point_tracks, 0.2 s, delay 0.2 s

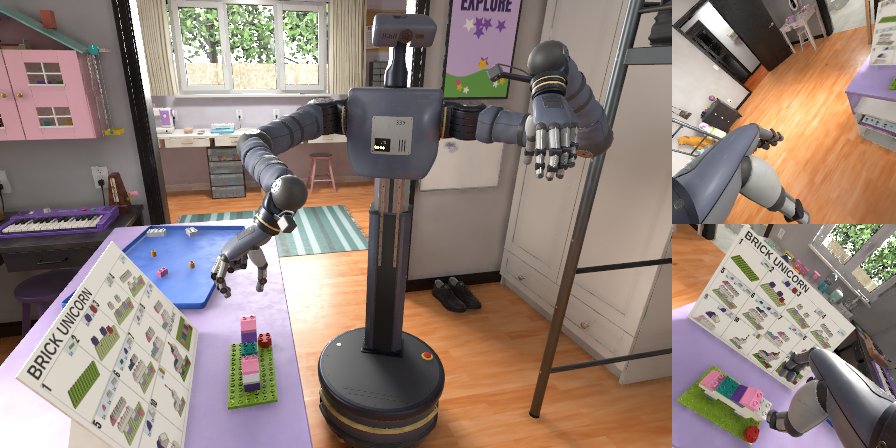R -193 133 821, -1 93 37, -97 8 -23, 50, tips 15 14 125, 24 79 125, 6 80 125, -10 40 62, -22 40 56. L 393 -115 776, -1 93 36, 20 -36 91, 96, tips 15 12 123, 21 -106 124, 4 -106 125, -13 -107 122, -28 -104 102. Base. Camera 614, 0 -93 -36
0: (237.9, 233.9, 0.777)
1: (259.4, 285.0, 0.829)
2: (224.9, 288.9, 0.813)
3: (0.015, 0.014, 0.125)
4: (0.024, 0.079, 0.125)
5: (0.006, 0.080, 0.125)
6: (-0.010, 0.040, 0.062)
7: (-0.022, 0.040, 0.056)
10: (546.6, 100.9, 0.732)
11: (527.1, 158.4, 0.829)
12: (542.7, 171.4, 0.723)
13: (0.015, 0.012, 0.123)
14: (0.021, -0.106, 0.124)
15: (0.004, -0.106, 0.125)
16: (-0.013, -0.107, 0.122)
17: (-0.028, -0.104, 0.102)
base: (0.000, 0.000, 0.000)

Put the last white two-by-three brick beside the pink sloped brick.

0: (224.8, 203.1, 0.838)
1: (246.0, 251.8, 0.892)
2: (213.7, 255.6, 0.873)
3: (0.015, 0.014, 0.124)
6: (-0.010, 0.040, 0.065)
7: (-0.022, 0.040, 0.058)
10: (546.1, 100.6, 0.733)
11: (526.7, 158.2, 0.830)
12: (542.3, 171.1, 0.724)
